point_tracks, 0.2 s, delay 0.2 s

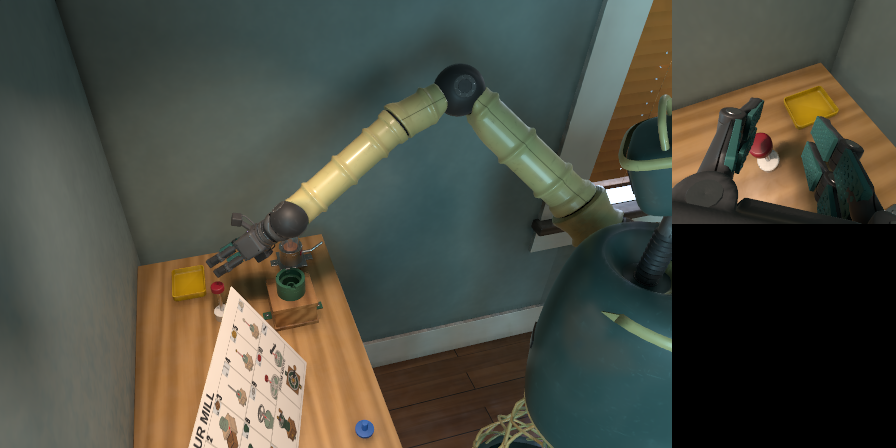R -280 90 1343, -75 44 49, 33 -39 86, 54. Base. Camera 1099, 0 -77 -64
0: (255.4, 238.8, 1.285)
1: (214.9, 266.2, 1.312)
2: (229.9, 252.8, 1.375)
base: (0.000, 0.000, 0.000)

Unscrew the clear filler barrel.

0: (266.9, 208.1, 1.319)
1: (231.9, 237.2, 1.364)
2: (260.7, 238.2, 1.417)
